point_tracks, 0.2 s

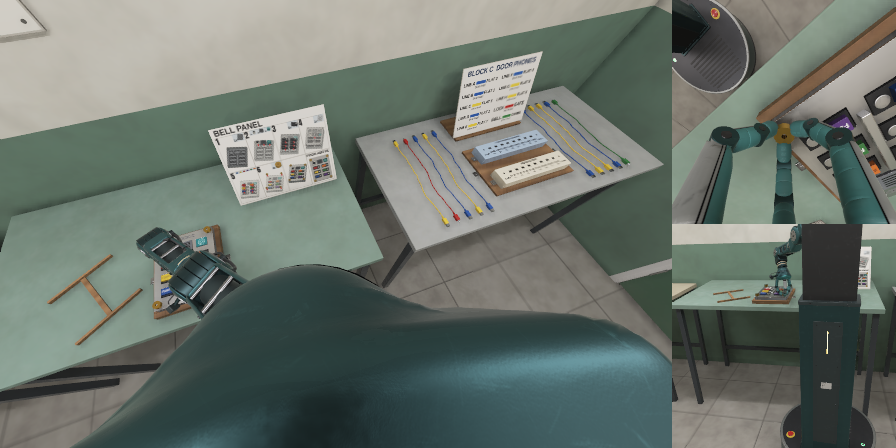R -403 203 794, 1 46 89, -66 -67 35, 17, tips 0 -17 151, 15 8 151, -14 8 151. Base. Head -17 62. Camera 1706, 0 -47 -88
0: (191.7, 275.3, 0.687)
1: (213.9, 289.7, 0.787)
2: (208.6, 281.1, 0.800)
3: (0.000, -0.017, 0.151)
4: (0.015, 0.008, 0.151)
5: (-0.014, 0.008, 0.151)
base: (0.000, 0.000, 0.000)
head: (-0.300, 1.080)

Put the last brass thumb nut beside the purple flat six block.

0: (192.3, 274.6, 0.689)
1: (211.1, 291.0, 0.786)
2: (211.6, 279.4, 0.804)
3: (0.002, 0.005, 0.138)
4: (-0.025, -0.011, 0.115)
5: (0.023, 0.000, 0.127)
head: (-0.298, 1.080)
